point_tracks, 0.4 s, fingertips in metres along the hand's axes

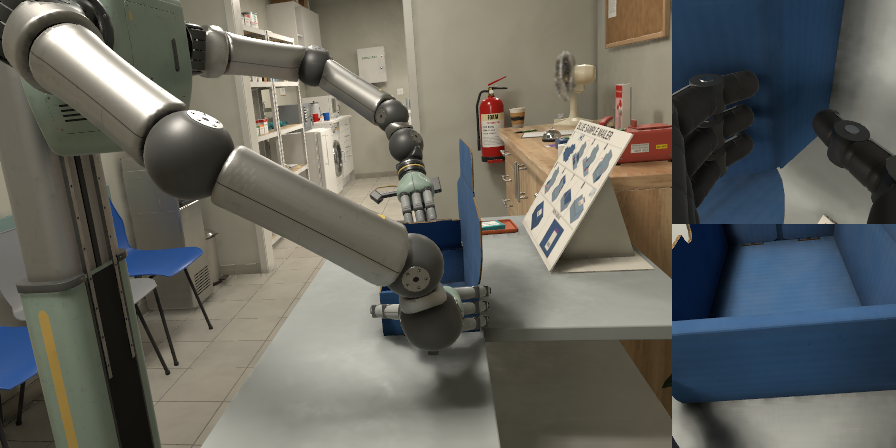R 152 136 921, 15 9 98, 99 -7 -15, 126, tips 0 -87 137, 23 90 136, 0 85 139, -23 84 140. L 180 28 1148, 10 87 -49, 24 45 86, 37, tips 0 28 145, 23 -24 145, 0 -27 146, -23 -27 147. Base. Camera 393, -10 -97 -22
0: (429.4, 311.8, 0.803)
1: (383.7, 308.9, 0.932)
2: (474.9, 304.6, 0.911)
3 thumb: (0.000, -0.087, 0.137)
4 index: (0.023, 0.090, 0.136)
5 middle: (0.000, 0.085, 0.139)
6 ring: (-0.023, 0.084, 0.140)
10: (413.8, 187.2, 1.207)
11: (425.5, 242.8, 1.172)
12: (422.4, 230.6, 1.124)
13 thumb: (0.000, 0.028, 0.145)
14 index: (0.023, -0.024, 0.145)
15 middle: (0.000, -0.027, 0.146)
16 ring: (-0.023, -0.027, 0.147)
base: (0.000, 0.000, 0.000)

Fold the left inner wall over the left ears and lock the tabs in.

0: (429.4, 313.7, 0.805)
1: (383.4, 310.1, 0.933)
2: (474.5, 306.7, 0.912)
3 thumb: (0.000, -0.061, 0.148)
4 index: (0.023, 0.089, 0.136)
5 middle: (0.000, 0.066, 0.147)
6 ring: (-0.023, 0.057, 0.149)
10: (408.1, 193.4, 1.168)
11: (420.2, 252.4, 1.148)
12: (417.0, 242.3, 1.093)
13 thumb: (0.000, 0.030, 0.145)
14 index: (0.023, -0.034, 0.147)
15 middle: (0.000, -0.029, 0.147)
16 ring: (-0.023, -0.029, 0.147)
